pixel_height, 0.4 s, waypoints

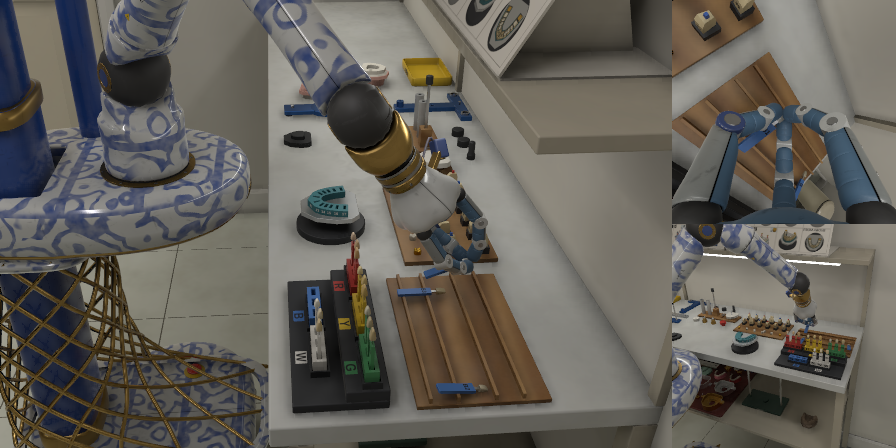R 173 519 781, 58 81 7, 48 -26 -84, 4, tips 0 -11 147, 6 4 145, -10 6 147. Base. Camera 596, 0 52 86, 100 0 0

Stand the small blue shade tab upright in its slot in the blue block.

R421223137512479452496t500503499i499500500m502497498
